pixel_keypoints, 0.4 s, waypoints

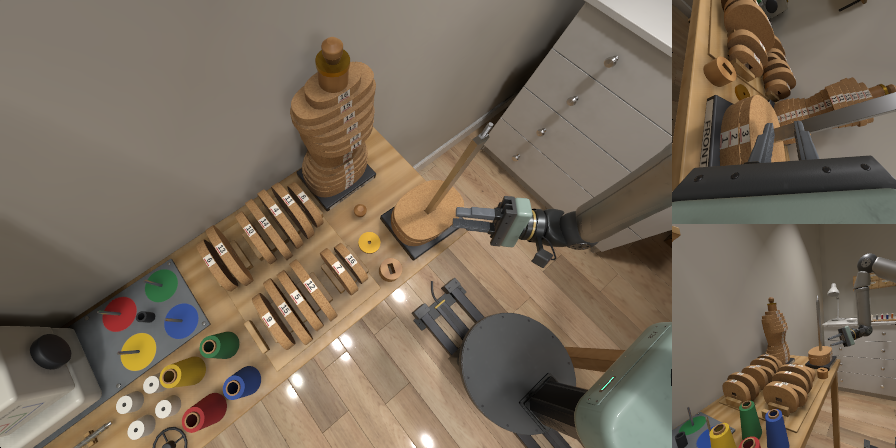R 268 -13 667, -97 -11 23, -11 -63 -77, 26. Base. Camera 756, -2 -34 -94

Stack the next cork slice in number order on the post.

R636520439575513471577485491
